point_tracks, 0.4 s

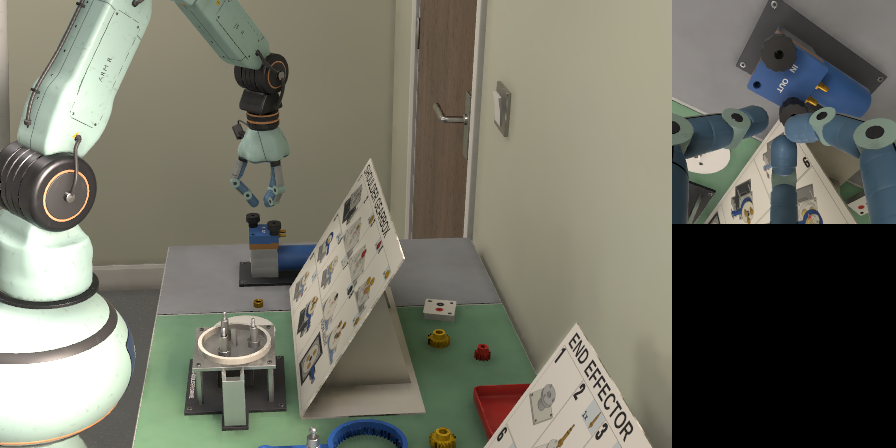R -133 -43 1886, 0 92 40, 99 -5 10, 10, tips 0 -20 142, 8 5 139, -8 5 139. Base. Camera 878, 0 -92 -40
0: (262.7, 140.0, 1.838)
1: (256.6, 200.8, 1.885)
2: (272.7, 200.0, 1.888)
3: (0.000, -0.020, 0.142)
4: (0.008, 0.005, 0.139)
5: (-0.008, 0.005, 0.139)
base: (0.000, 0.000, 0.000)

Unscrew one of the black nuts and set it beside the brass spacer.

0: (265.8, 144.1, 1.837)
1: (251.9, 205.0, 1.883)
2: (283.5, 203.7, 1.889)
3: (0.000, -0.028, 0.146)
4: (0.024, 0.014, 0.146)
5: (-0.024, 0.014, 0.146)
